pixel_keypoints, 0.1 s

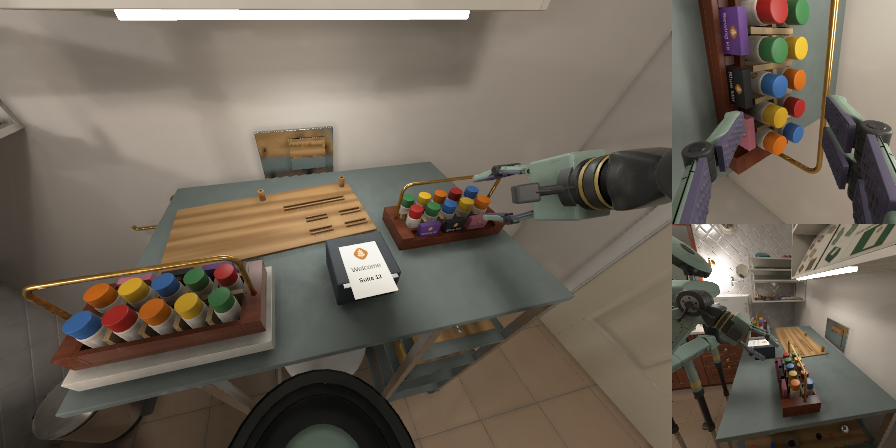R 292 -51 419, -15 -2 99, -13 -99 -4, 62. Base. Head -8 43. Camera 413, 0 -73 -68

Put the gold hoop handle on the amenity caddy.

R734448480660498486654425486 B500500500
